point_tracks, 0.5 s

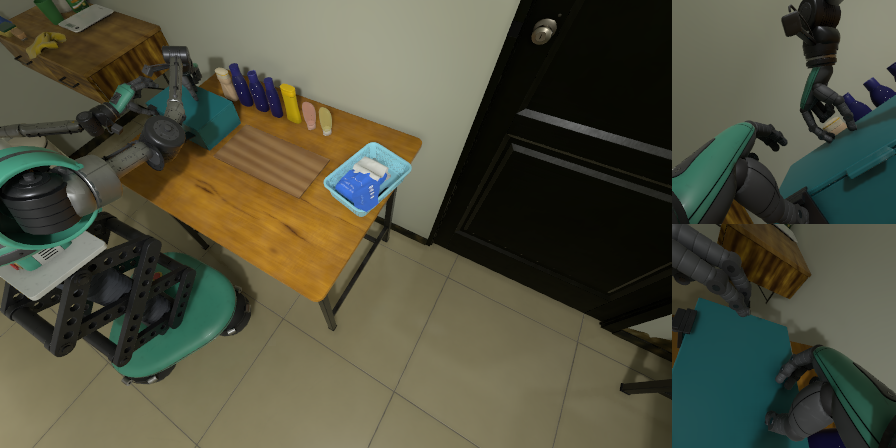R -531 -491 1157, 7 49 87, -44 -76 47, 37, tips 16 18 125, 24 70 126, 6 69 125, -10 40 66, -21 39 60. L -670 -459 1131, 47 -25 84, -30 86 42, 83, tips 14 4 124, 24 -94 125, 7 -94 125, -10 -40 66, -21 -39 60. Base. Camera 1528, -7 -51 -86
0: (176.5, 61.2, 1.053)
1: (194.7, 96.0, 1.143)
2: (191.2, 87.4, 1.170)
3: (0.016, 0.018, 0.125)
4: (0.024, 0.070, 0.126)
5: (0.006, 0.069, 0.125)
6: (-0.010, 0.040, 0.066)
7: (-0.021, 0.039, 0.060)
10: (116.7, 94.1, 1.030)
11: (151.2, 111.5, 1.153)
12: (152.5, 82.6, 1.109)
13: (0.014, 0.004, 0.124)
14: (0.024, -0.094, 0.125)
15: (0.007, -0.094, 0.125)
16: (-0.010, -0.040, 0.066)
17: (-0.021, -0.039, 0.060)
base: (0.000, 0.000, 0.000)

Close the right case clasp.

0: (179.0, 64.8, 1.064)
1: (196.2, 97.6, 1.159)
2: (193.7, 91.5, 1.178)
3: (0.016, 0.028, 0.125)
5: (0.006, 0.070, 0.125)
6: (-0.010, 0.040, 0.065)
7: (-0.021, 0.039, 0.059)
10: (119.0, 93.2, 1.035)
11: (153.2, 108.4, 1.155)
12: (154.2, 83.6, 1.117)
13: (0.018, -0.013, 0.126)
